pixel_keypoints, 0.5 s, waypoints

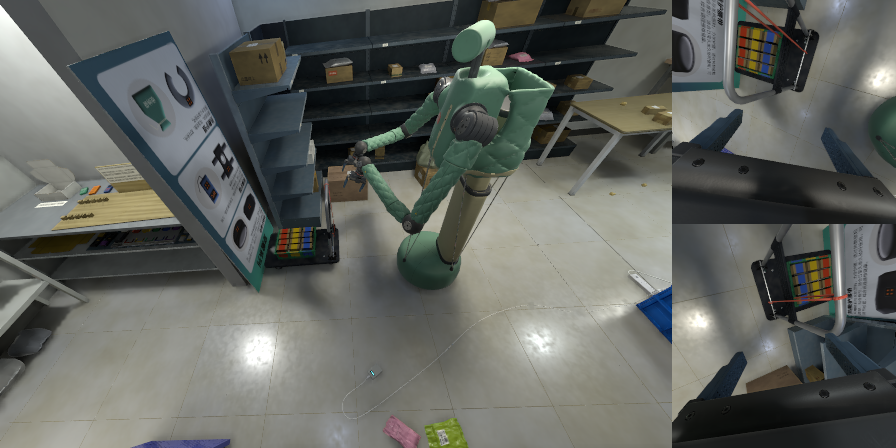R 110 -399 1811, -32 66 68, -95 -21 -24, 110. L 116 -255 1673, -32 66 68, 95 20 25, 110. Base. Camera 1937, -9 -68 -72

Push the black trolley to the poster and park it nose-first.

done
